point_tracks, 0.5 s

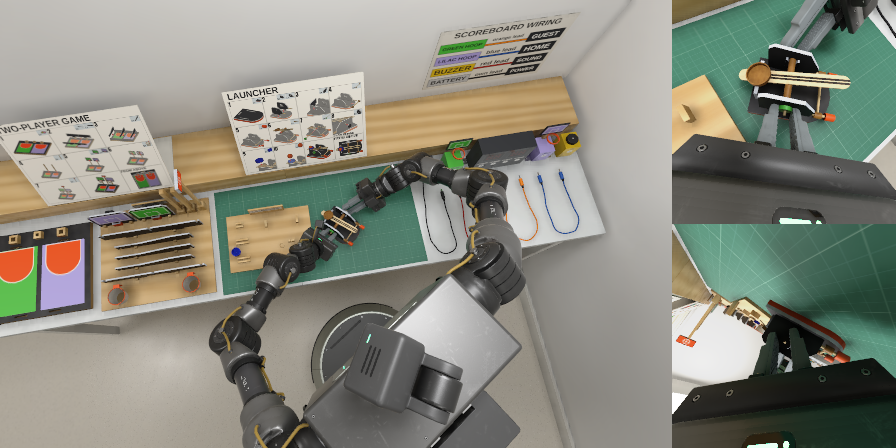R 41 -50 1412, -79 49 37, 61 60 52, 17. L -20 34 1385, 38 -31 87, 82 55 -16, 17. Base. Camera 1385, 0 -28 -96
0: (375.9, 190.3, 1.367)
1: (343.7, 205.0, 1.402)
2: (350.2, 211.6, 1.421)
10: (314.1, 245.9, 1.280)
11: (333.6, 236.2, 1.382)
12: (324.6, 230.1, 1.388)
base: (0.000, 0.000, 0.000)

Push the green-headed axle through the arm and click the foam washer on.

0: (376.3, 189.9, 1.366)
1: (342.7, 203.2, 1.398)
2: (351.8, 212.5, 1.425)
10: (313.8, 246.1, 1.280)
11: (334.6, 237.3, 1.382)
12: (323.0, 229.4, 1.389)
